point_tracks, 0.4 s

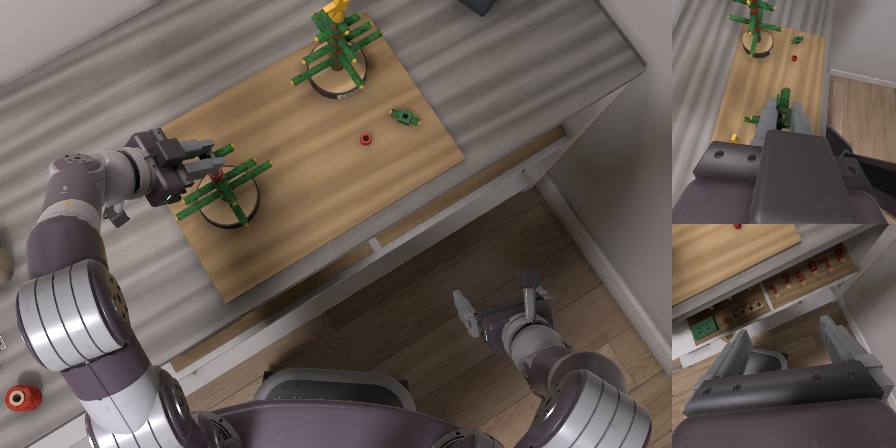R 240 105 1201, -17 -38 91, 96 -28 7, 94. L -187 -99 1142, 61 -22 76, 54 82 -19, 21. Base. Camera 2163, 1 -22 -97
0: (521.1, 329.8, 1.092)
1: (455.8, 301.3, 1.197)
2: (525.6, 280.3, 1.205)
10: (142.3, 169.7, 1.051)
11: (215.0, 167.2, 1.138)
12: (200.7, 144.4, 1.146)
base: (0.000, 0.000, 0.000)

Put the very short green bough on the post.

0: (520.9, 329.4, 1.092)
1: (455.6, 301.0, 1.198)
2: (525.4, 279.9, 1.205)
10: (147.6, 176.2, 1.082)
11: (214.3, 167.6, 1.171)
12: (207.6, 156.8, 1.175)
